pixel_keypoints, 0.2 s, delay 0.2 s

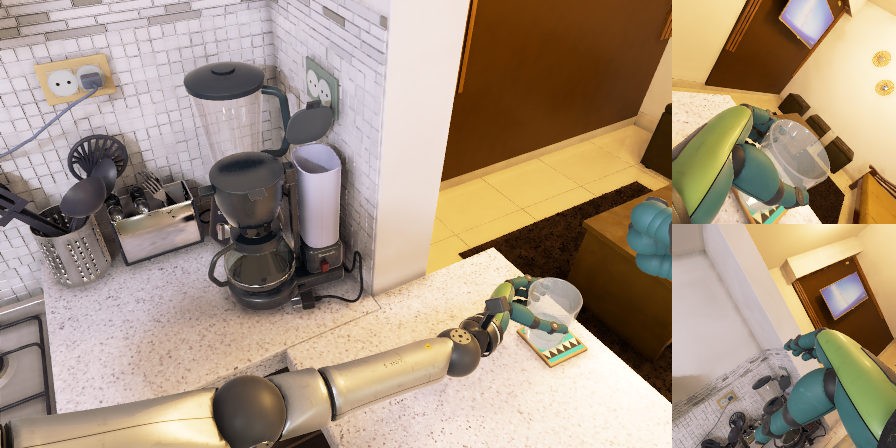R 101 48 185, -73 -28 62, 55 -78 30, 96, tips 15 -12 123, 21 106 124, 4 106 125, -13 107 122, -28 104 102. L 373 143 870, 97 14 19, 4 69 -73, 73, tips 15 -1 125, 21 -90 126, 4 -88 125, -13 -86 122, -27 -84 110. Camera 767, 0 -77 -64

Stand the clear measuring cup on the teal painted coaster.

R959927499 L650616503720657509705603497t501470499i500519499m501510498r500505500l500499500
